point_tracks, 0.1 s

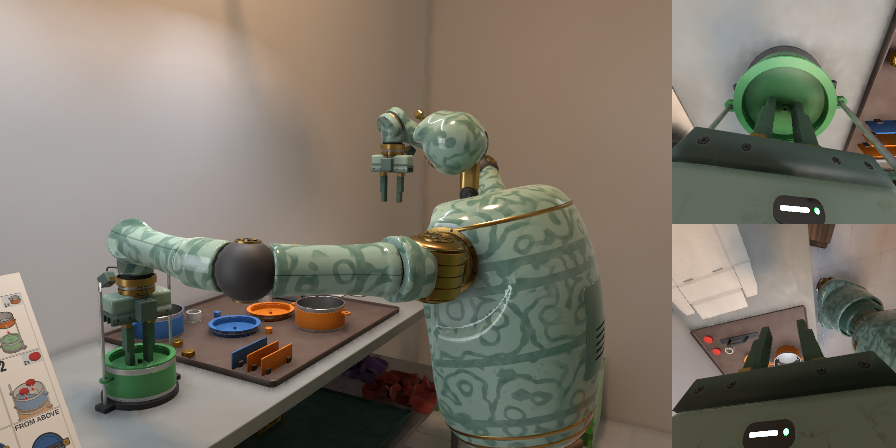R 159 -75 1633, 0 99 14, 86 7 -50, 36. L -358 241 1041, -1 99 13, 71 -9 69, 23. Base. Camera 462, 1 -99 -14
0: (391.5, 154.4, 1.616)
1: (381.9, 196.3, 1.646)
2: (399.8, 197.3, 1.619)
10: (135.9, 291.3, 1.025)
11: (149.4, 352.8, 1.056)
12: (126.7, 358.7, 1.026)
base: (0.000, 0.000, 0.000)

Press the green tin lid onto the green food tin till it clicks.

0: (391.7, 154.4, 1.616)
1: (382.0, 196.3, 1.647)
2: (399.9, 197.3, 1.619)
10: (136.4, 291.6, 1.026)
11: (150.1, 353.0, 1.057)
12: (127.3, 358.9, 1.027)
